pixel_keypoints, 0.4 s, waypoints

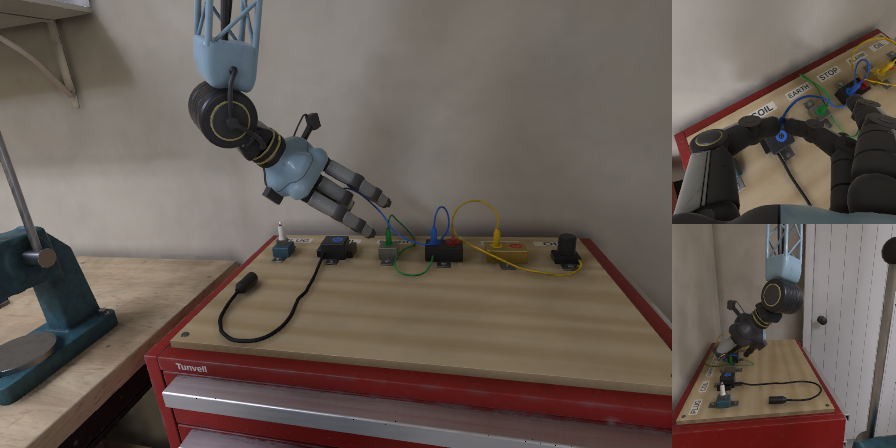R 4 -36 753, 60 44 67, 65 21 -73, 3, tips 0 -16 158, 30 91 178, 0 10 161, -30 91 178. Camera 315, -9 -94 -33

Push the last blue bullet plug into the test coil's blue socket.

R457426498496474496502477502t500509494i500503499m500487492r500503499
